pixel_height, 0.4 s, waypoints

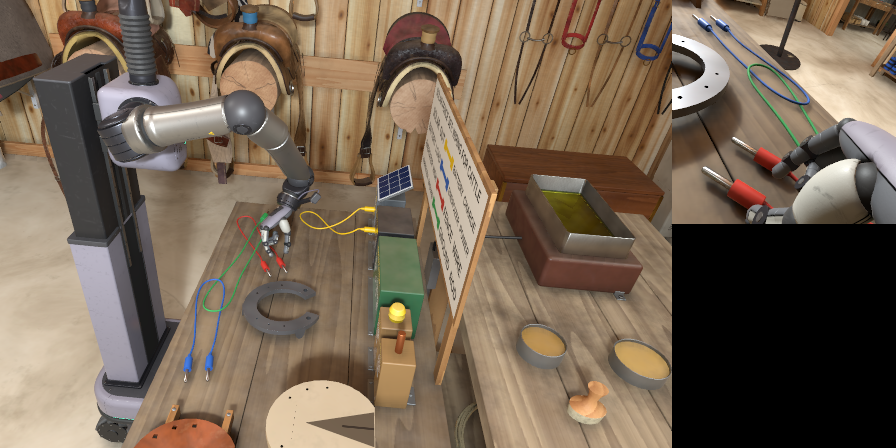R -95 725 978, 21 89 -41, -89 0 -45, 16, tips 13 20 105, 13 59 105, 5 37 62, -8 34 56. Base. Camera 759, 4 54 84, 100 -7 0

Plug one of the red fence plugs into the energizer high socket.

R279259012501500500499t500500500i500500500m500500501r500500501 B500500500
